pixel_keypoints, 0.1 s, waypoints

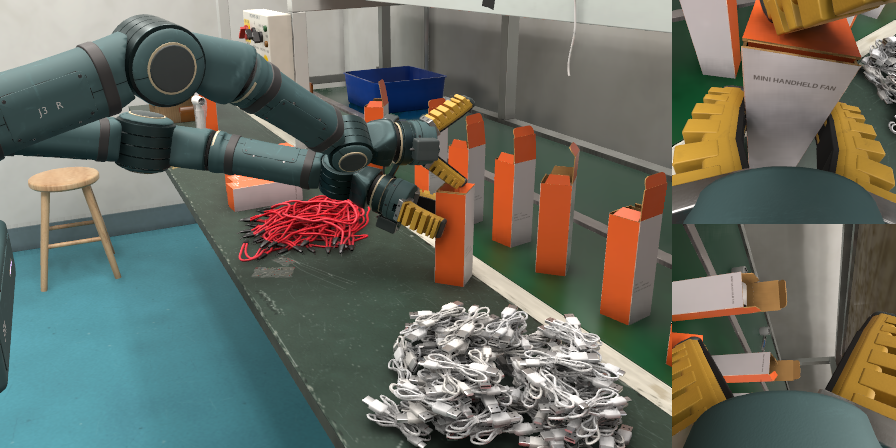R 208 -131 1168, 97 -4 25, 4 -94 -33, 86. L 178 -7 1214, 87 39 -29, -43 33 -84, 50. Camera 523, -4 -94 -35

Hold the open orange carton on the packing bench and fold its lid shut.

R558375499626424500633323499 L542452500596507486615476512
